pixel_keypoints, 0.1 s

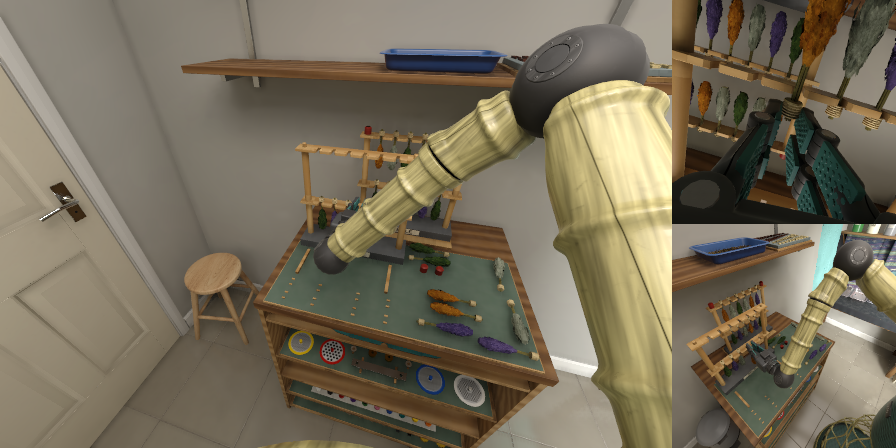R 73 -50 789, 36 -54 76, -93 -23 28, 16. Camera 647, 0 -80 -60

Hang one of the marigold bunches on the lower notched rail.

R510507501527474502518471499
